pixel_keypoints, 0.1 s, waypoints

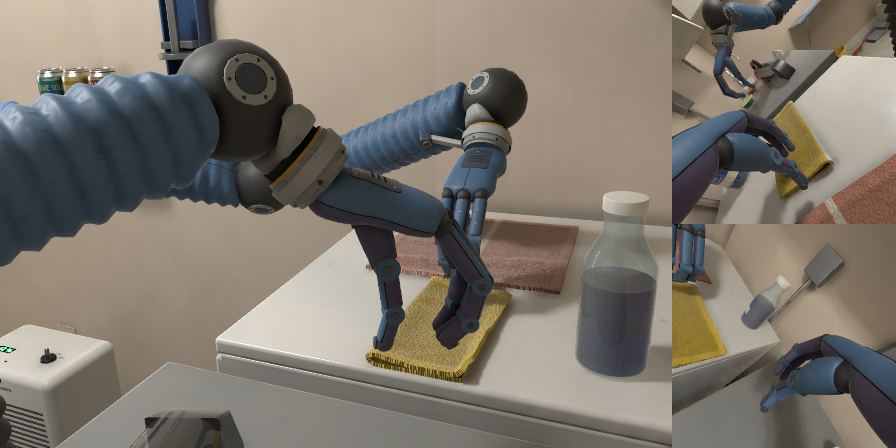R 63 87 538, 19 93 31, 98 -18 -5, 35, tips 15 17 144, 23 67 142, 6 67 142, -10 68 137. L 163 51 850, -2 98 19, 41 -17 90, 37, tips 15 -15 145, 23 -67 142, 6 -67 142, -10 -68 137. Camera 371, -5 -95 -31

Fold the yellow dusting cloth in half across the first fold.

R551450500539663500609644500t500498500i500500501m500499500r500500500 L634427497635555498625571493t500501500i500500500m500500500r500500500
